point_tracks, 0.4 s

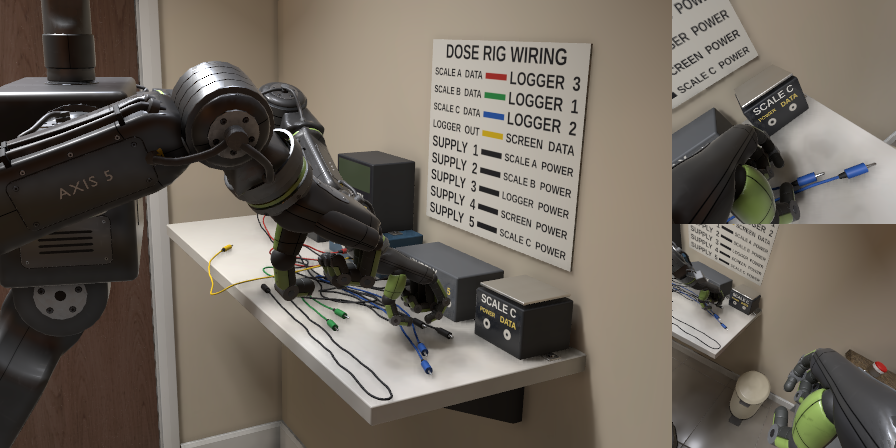R -11 67 704, -6 88 47, 89 -17 43, 10, tips 18 29 106, 17 65 108, 6 43 74, -10 40 66, -21 39 60. L 134 167 1217, 11 99 6, -96 13 -24, 10, tips 17 -29 106, 18 -65 108, 6 -43 74, -10 -40 66, -21 -39 60. Base. Camera 504, 1 -97 -25
0: (330.5, 177.9, 0.648)
1: (309.0, 297.7, 0.697)
2: (337.2, 291.0, 0.710)
3: (0.018, 0.029, 0.106)
4: (0.017, 0.065, 0.108)
5: (0.006, 0.043, 0.074)
6: (-0.010, 0.040, 0.066)
7: (-0.021, 0.039, 0.060)
10: (409.6, 252.9, 1.210)
11: (409.1, 327.5, 1.213)
12: (426.1, 324.6, 1.221)
13: (0.017, -0.029, 0.106)
14: (0.018, -0.065, 0.108)
15: (0.006, -0.043, 0.074)
16: (-0.010, -0.040, 0.066)
17: (-0.021, -0.039, 0.060)
base: (0.000, 0.000, 0.000)

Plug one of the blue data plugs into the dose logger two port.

0: (330.7, 178.1, 0.648)
1: (309.1, 298.0, 0.697)
2: (337.7, 291.2, 0.710)
3: (0.017, 0.030, 0.107)
4: (0.018, 0.065, 0.107)
5: (0.006, 0.043, 0.075)
7: (-0.021, 0.039, 0.059)
10: (422.4, 265.7, 1.202)
11: (418.7, 340.6, 1.206)
12: (436.8, 338.9, 1.209)
14: (0.017, -0.064, 0.108)
15: (0.006, -0.044, 0.073)
